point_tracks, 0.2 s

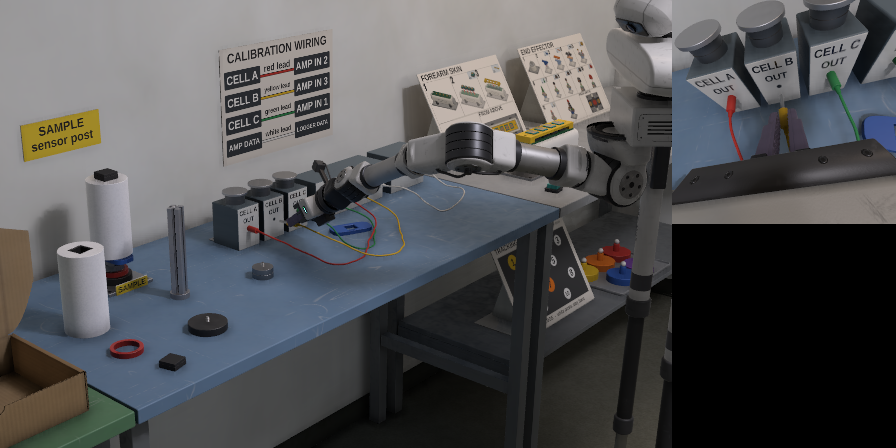R -98 -9 2502, -61 36 71, 67 -26 70, 13. Base. Camera 1759, 0 -94 -34
0: (324.2, 200.5, 2.417)
1: (289.5, 221.0, 2.491)
2: (298.9, 217.5, 2.513)
base: (0.000, 0.000, 0.000)

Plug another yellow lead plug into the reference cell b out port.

0: (322.9, 201.4, 2.421)
1: (289.9, 221.2, 2.499)
2: (295.8, 219.0, 2.513)
